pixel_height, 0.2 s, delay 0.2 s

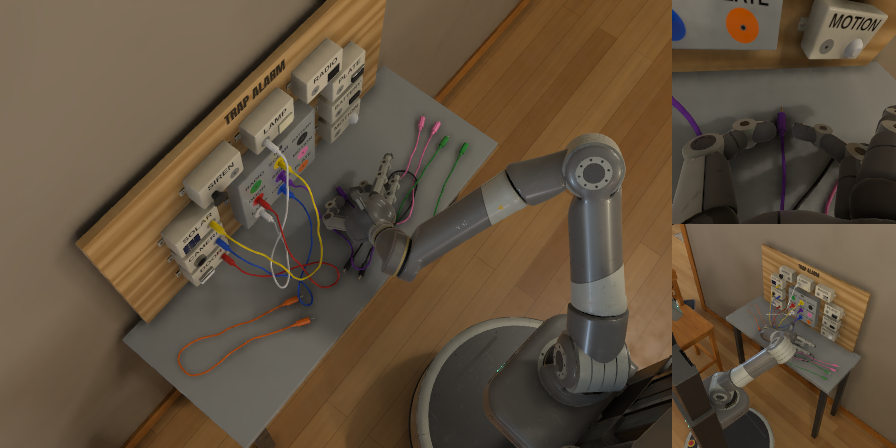R 61 1466 681, -39 54 74, 83 -14 54, 19, tips 0 -22 158, 30 125 157, 0 20 160, -30 125 157. Base. Camera 1490, 2 92 38, 100 -3 0

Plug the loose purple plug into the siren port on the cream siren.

R342192012500499500499t500500500i500500500m500500500 B500500500
